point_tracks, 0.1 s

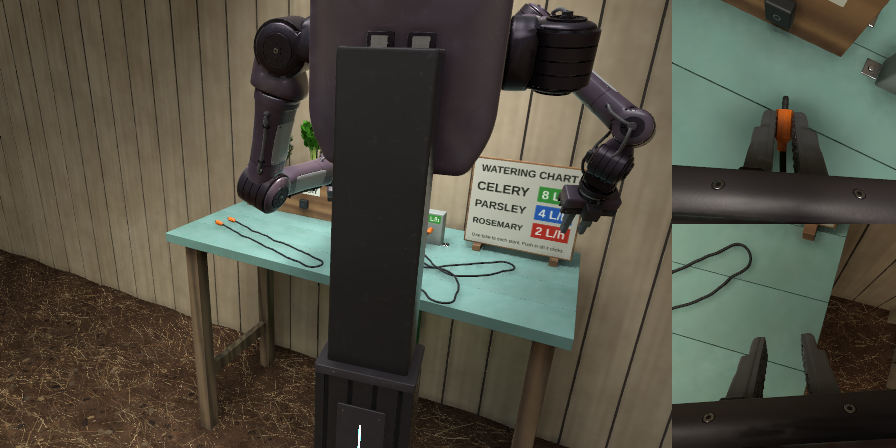R 552 8 1103, 4 62 78, 99 7 -11, 28. L 35 -37 1484, 4 61 79, 99 6 -9, 13. Base. Camera 1394, 3 -94 -35
0: (591.9, 192.1, 1.009)
1: (561.2, 225.9, 1.106)
2: (582.9, 227.4, 1.101)
10: (345.4, 185.3, 1.389)
11: (351.5, 211.5, 1.483)
12: (340.9, 210.9, 1.486)
base: (0.000, 0.000, 0.000)

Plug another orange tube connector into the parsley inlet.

0: (592.0, 192.1, 1.009)
1: (561.3, 225.9, 1.106)
2: (583.0, 227.4, 1.101)
10: (335.9, 186.2, 1.418)
11: (343.4, 211.9, 1.509)
12: (337.2, 211.2, 1.514)
